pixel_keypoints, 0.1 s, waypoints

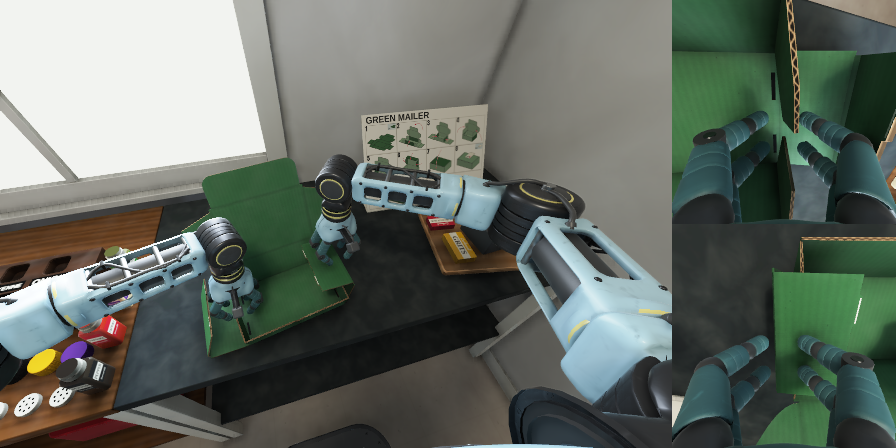R -2 69 632, -2 68 73, -91 30 -30, 28, tips 19 -23 131, 19 22 131, -19 23 131, -19 -23 131. L -228 190 603, -13 71 69, -90 21 -38, 30, tips 18 23 131, 19 -23 131, -19 -23 131, -19 23 131. Base. Head -15 47. Camera 613, 0 -68 -73

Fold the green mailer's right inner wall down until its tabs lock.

R499494514509539514489549512t500500500i500505502m500502502r500499499 L394576502393624505411616498t500495500i500505500m500505500r500495500 E502500
